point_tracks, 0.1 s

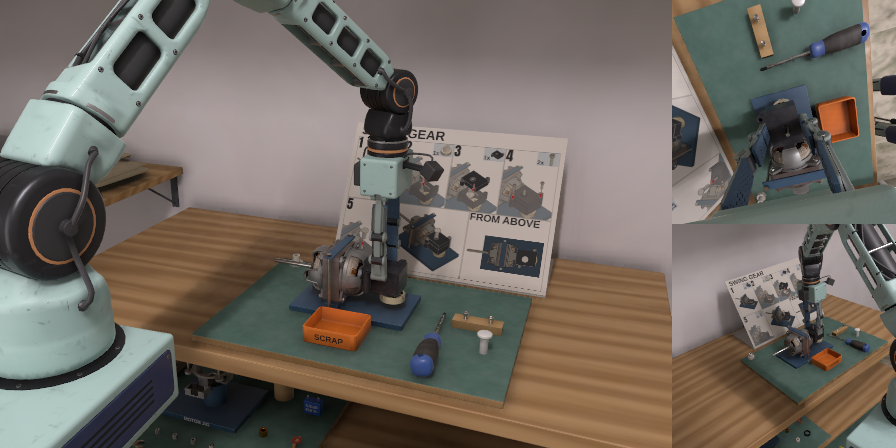R 81 61 1096, 0 94 33, -37 31 -88, 51. Base. Camera 533, 0 -94 -34
0: (385.6, 190.2, 1.056)
1: (390.3, 252.2, 1.127)
2: (377.3, 267.5, 1.065)
base: (0.000, 0.000, 0.000)

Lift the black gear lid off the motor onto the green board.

0: (385.8, 176.9, 1.048)
1: (389.9, 240.9, 1.116)
2: (378.3, 254.0, 1.060)
